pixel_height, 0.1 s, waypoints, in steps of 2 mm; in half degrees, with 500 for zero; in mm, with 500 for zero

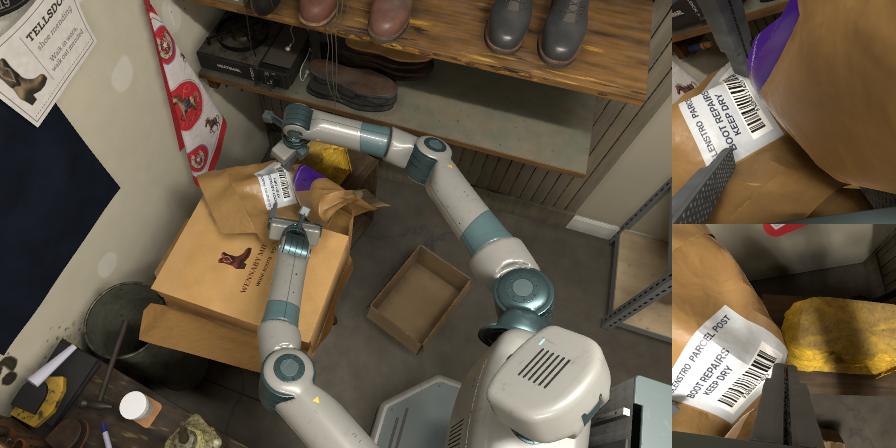R -164 1165 857, -20 96 19, 63 -2 77, 2. L -139 1202 720, -6 60 80, 98 21 -8, 110. Camera 2000, -2 87 49, 100 2 0

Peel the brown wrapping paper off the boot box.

R291154430504502500498 L294212397499496498499
